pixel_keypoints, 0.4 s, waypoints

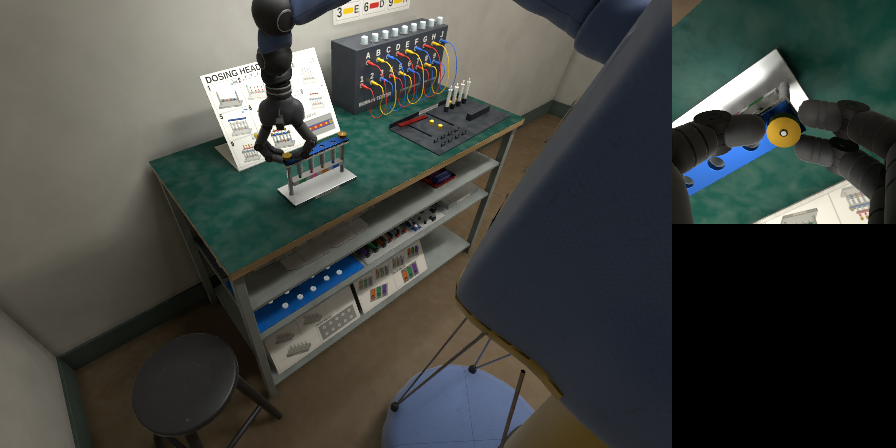R -132 -177 969, 1 73 69, -100 2 0, 23, tips 0 -26 158, 15 20 159, -15 19 160. Base. Camera 1474, -1 -73 -68

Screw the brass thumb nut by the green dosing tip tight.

R446339501458395514444407488t500499500i500503500m500504500 B500500500
